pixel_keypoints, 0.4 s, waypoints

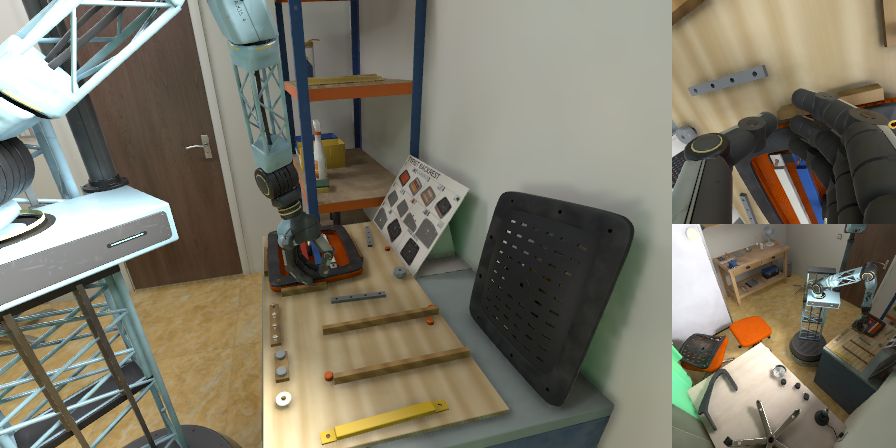R -54 127 925, 33 87 37, -92 21 33, 13, tips 0 -19 176, 30 17 178, 0 17 178, -30 17 178. Base. Camera 588, -5 -90 -43

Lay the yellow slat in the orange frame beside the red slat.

R484545364504614346491610368t500500500i500500500m500500500r500500500 B500500500
